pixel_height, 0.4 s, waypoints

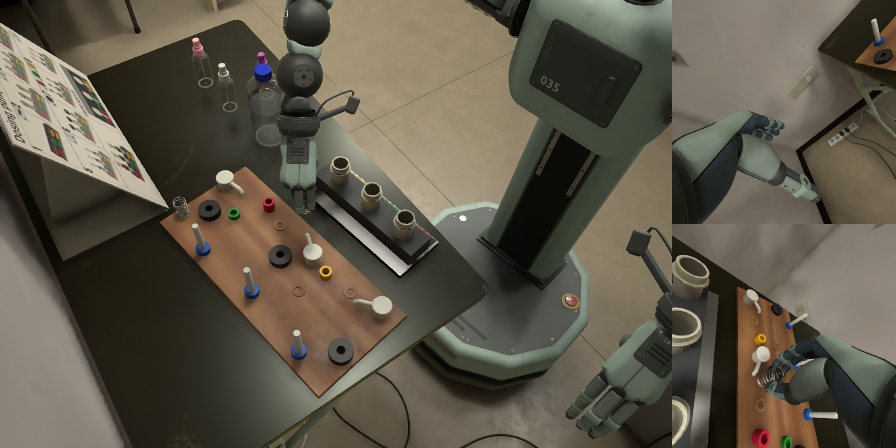R -40 724 540, -1 100 0, -3 0 -100, 17, tips 12 24 105, 21 53 106, 6 54 105, -8 35 50. L 310 611 194, 0 100 0, 73 0 69, 81, tips 13 10 103, 18 -89 104, 3 -89 105, -11 -90 102. Base. Camera 827, 1 83 56, 100 -1 0

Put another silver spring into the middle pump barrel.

R360173139499499499485t501506499i499497499m500497499r500500500 L600384216500500500500 B500500500
